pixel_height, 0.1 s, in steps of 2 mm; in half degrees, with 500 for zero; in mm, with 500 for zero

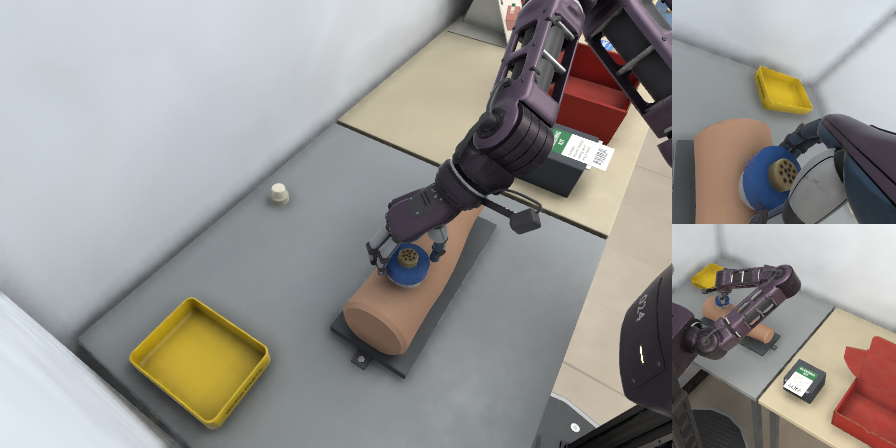R 97 456 326, 1 100 0, -98 1 -19, 62, tips 13 2 105, 20 77 106, 6 76 105, -8 34 53, -18 33 47. Camera 1368, 0 76 65, 100 0 0

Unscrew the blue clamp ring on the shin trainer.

R406260457501558500501t500500500i500500500m500500500r500500502l500500500
